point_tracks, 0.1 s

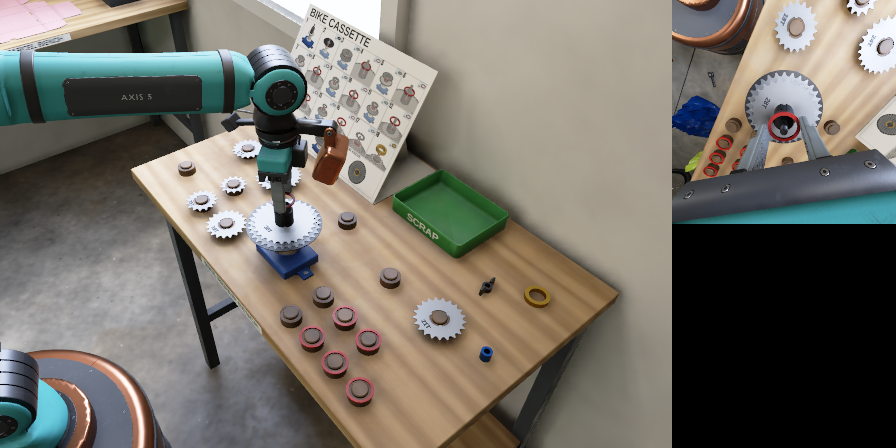R -94 -49 977, -1 73 68, 14 -68 72, 42. Base. Camera 789, 0 -73 -69
0: (277.4, 138.1, 0.895)
1: (278.0, 206.6, 0.955)
2: (285.3, 184.0, 1.000)
base: (0.000, 0.000, 0.000)

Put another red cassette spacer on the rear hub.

0: (278.2, 146.6, 0.906)
1: (279.4, 211.7, 0.970)
2: (285.5, 192.7, 1.007)
